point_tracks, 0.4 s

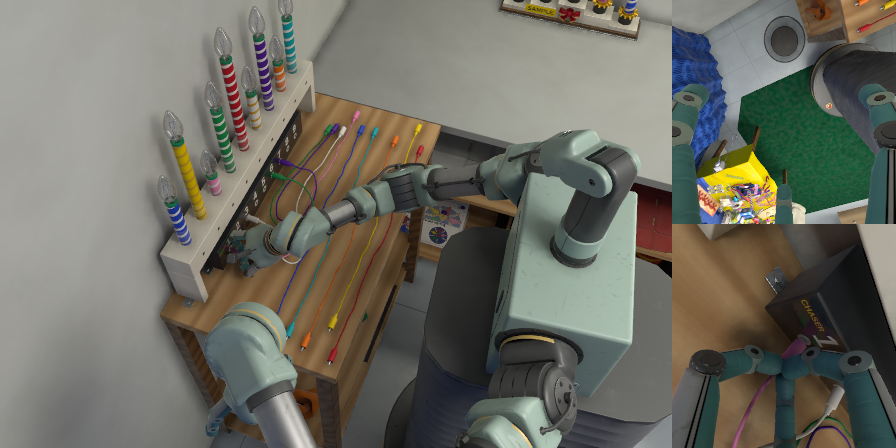R -211 66 1519, -56 19 81, 6 -96 27, 1, tips 0 -9 133, 5 3 129, -8 6 133. L -97 274 962, 3 58 82, 27 -79 55, 142, tips 0 82 147, 71 -41 147, -71 -41 147. Base. Camera 1303, -3 -58 -82
0: (267.1, 243.3, 1.422)
1: (241.4, 256.5, 1.516)
2: (242.3, 247.6, 1.522)
3: (0.000, -0.009, 0.133)
4: (0.005, 0.003, 0.129)
5: (-0.008, 0.006, 0.133)
10: (257.4, 381.5, 0.864)
11: (285.4, 362.5, 1.006)
12: (248.2, 469.5, 0.917)
13: (0.000, 0.082, 0.147)
14: (0.071, -0.041, 0.147)
15: (-0.071, -0.041, 0.147)
base: (0.000, 0.000, 0.000)

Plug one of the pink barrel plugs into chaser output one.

0: (260.4, 239.5, 1.427)
1: (235.2, 252.6, 1.522)
2: (236.1, 244.1, 1.527)
3: (0.000, 0.000, 0.127)
4: (-0.002, -0.001, 0.125)
5: (0.003, -0.002, 0.124)
10: (257.2, 381.3, 0.864)
11: (285.3, 362.5, 1.006)
12: (248.0, 469.5, 0.917)
